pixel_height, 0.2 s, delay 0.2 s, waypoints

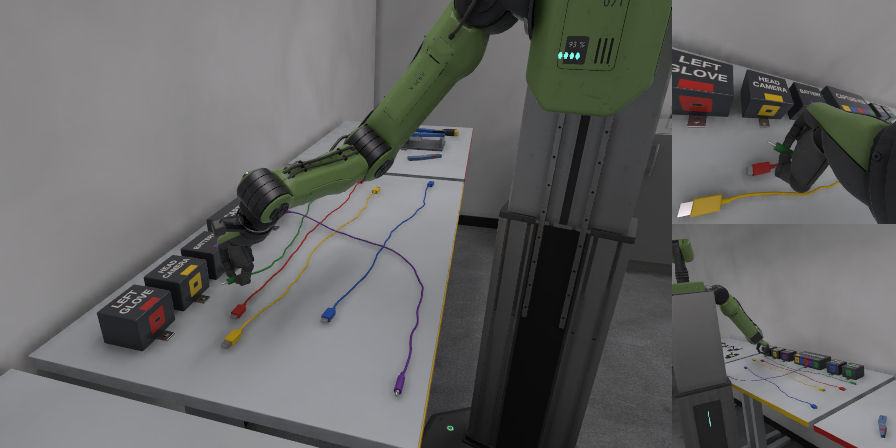R -189 463 756, 1 100 -7, -60 6 80, 0, tips 17 37 105, 19 56 108, 6 45 62, -10 43 56. Base. Camera 517, 0 41 91, 100 1 0

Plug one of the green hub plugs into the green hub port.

R236282054500500500501t504523484i505477482m500500500r500499500 B498500495
